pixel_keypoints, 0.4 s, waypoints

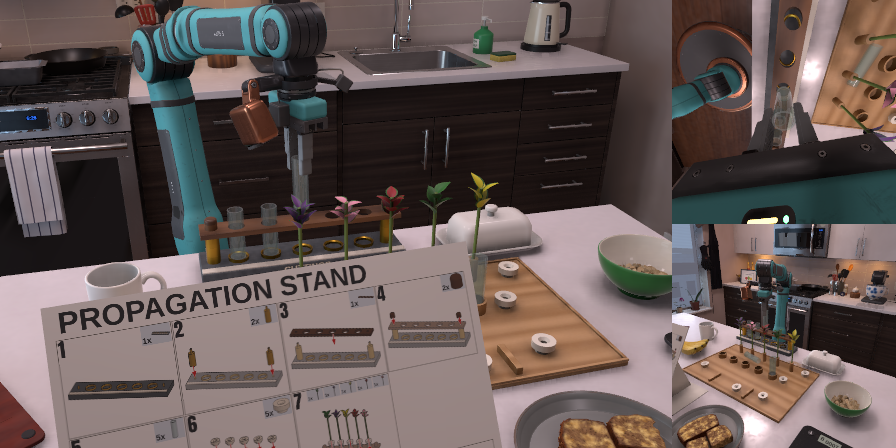R -63 -102 1156, 1 91 42, 58 34 -74, 27. Camera 582, -1 -91 -42

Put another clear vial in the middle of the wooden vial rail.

R459311503455408501468418504
